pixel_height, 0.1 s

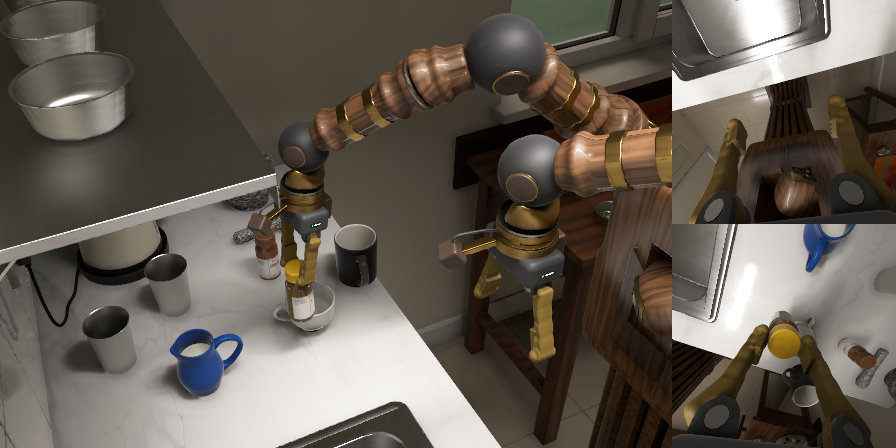R -95 727 821, -12 99 -8, -53 0 85, 38. L 181 616 591, 0 100 0, -40 1 92, 100. Camera 924, -3 62 79, 100 5 0

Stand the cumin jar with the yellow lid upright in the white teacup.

R302246194501500500462 L512316308500500500500
